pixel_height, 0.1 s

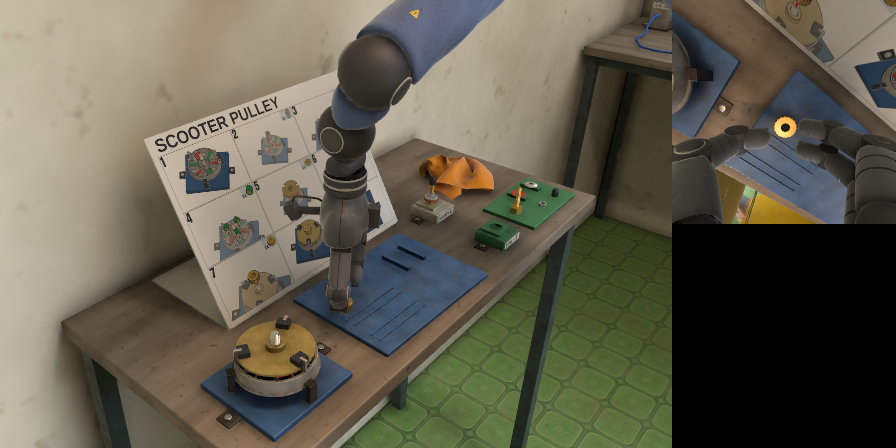R 15 604 811, 0 100 1, 13 -1 99, 30, tips 0 -27 158, 15 25 160, -15 26 160. Base. Camera 642, 0 51 86, 100 -1 0

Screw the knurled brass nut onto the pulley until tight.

R342294033500500500501t500500500i500501500m500500500 B500500500
